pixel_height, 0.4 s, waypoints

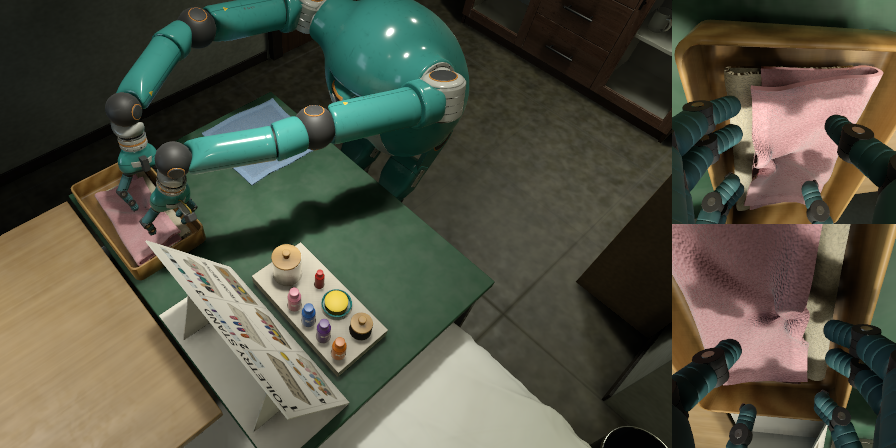R -402 980 762, 5 96 -26, 75 13 65, 60, tips 0 -40 146, 12 36 147, -12 39 147. L -347 980 692, -27 96 3, -71 -18 -68, 60, tips 0 39 146, 12 -39 147, -12 -38 147. Base. Camera 1057, 4 81 58, 100 -5 0

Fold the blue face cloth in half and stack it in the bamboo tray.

R158162141507500506505t500498500i500505500m500502500 L185191140497501491505t500503500i500498500m500498500 B500500500
